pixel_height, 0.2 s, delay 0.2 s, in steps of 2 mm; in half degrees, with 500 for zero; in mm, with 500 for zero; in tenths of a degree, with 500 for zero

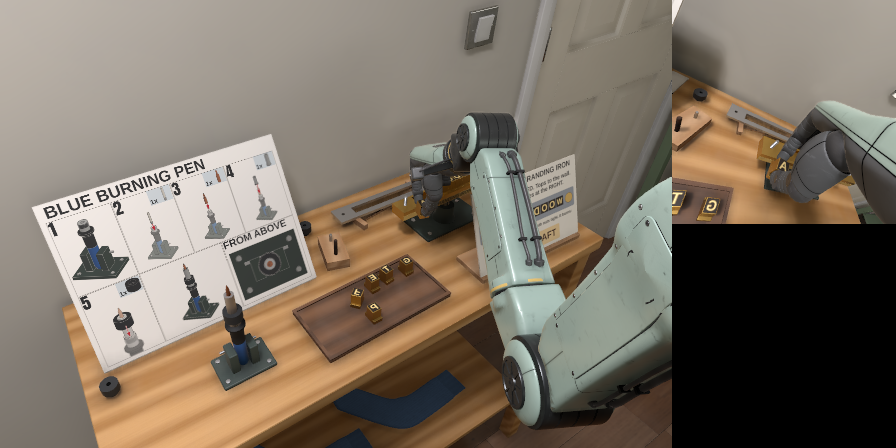R 157 585 776, -2 100 9, -25 -9 96, 5, tips 19 38 148, 21 71 150, 8 54 77, -13 50 68. Base. Camera 1532, -1 63 77, 100 2 0

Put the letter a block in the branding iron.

R433179476505475502495t501514496i502486495m500500500r500500500 B500500500
